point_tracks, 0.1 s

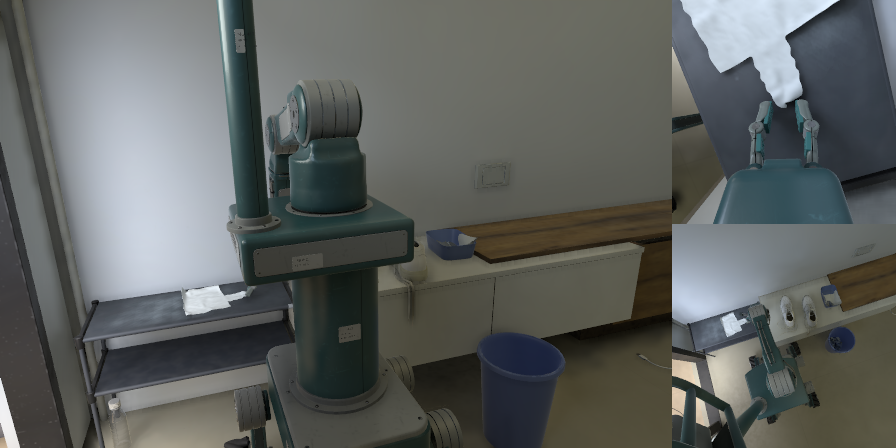R -272 209 1444, -54 81 23, -3 -29 96, 26. Base. Camera 1052, -3 -96 -29
0: (268.4, 259.2, 1.417)
1: (247.9, 292.4, 1.422)
2: (250.1, 286.2, 1.466)
base: (0.000, 0.000, 0.000)

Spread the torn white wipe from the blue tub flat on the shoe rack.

0: (268.4, 253.3, 1.412)
1: (247.7, 287.1, 1.414)
2: (250.2, 280.1, 1.464)
